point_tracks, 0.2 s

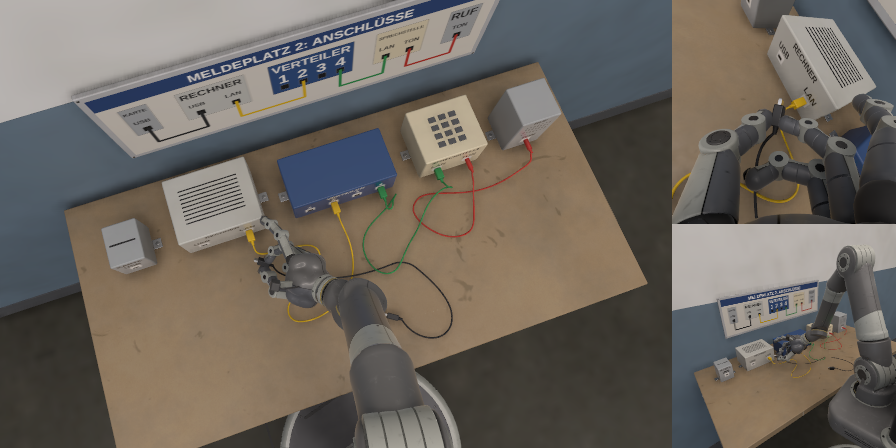R -148 84 1116, -69 -25 68, 21 -97 -14, 6, tips 0 -25 181, 30 90 176, 0 4 171, -30 -25 119. Base. Camera 2025, 1 -24 -97
0: (303.5, 277.9, 1.034)
1: (267.8, 265.9, 1.118)
2: (270.0, 254.9, 1.114)
3: (0.000, -0.025, 0.181)
4: (0.030, 0.090, 0.176)
5: (0.000, 0.004, 0.171)
6: (-0.030, -0.025, 0.119)
base: (0.000, 0.000, 0.000)

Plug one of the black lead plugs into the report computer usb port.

0: (288.7, 284.5, 1.032)
1: (257.2, 264.9, 1.117)
2: (259.6, 256.7, 1.113)
3: (0.000, -0.015, 0.178)
4: (0.030, 0.089, 0.176)
5: (0.000, -0.009, 0.164)
6: (-0.030, -0.025, 0.120)
